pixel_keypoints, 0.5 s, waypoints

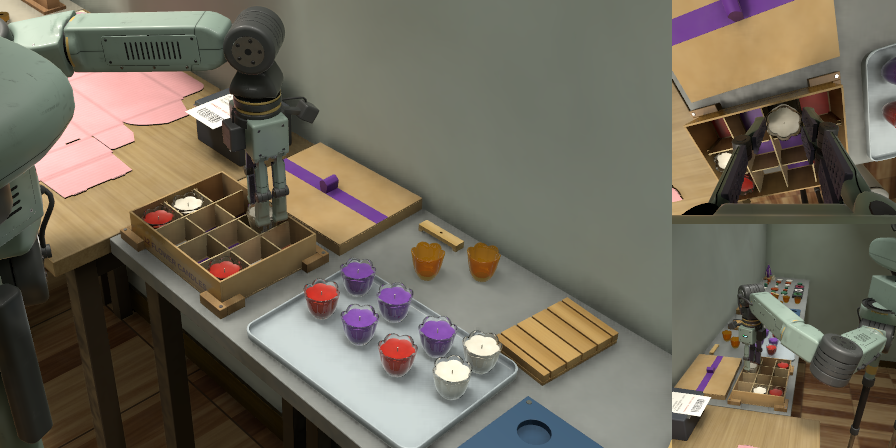R -103 -32 1442, 0 82 57, 45 51 -73, 45. Base. Camera 877, 0 -82 -58

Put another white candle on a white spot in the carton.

R423365504418459503436491505 B500500500
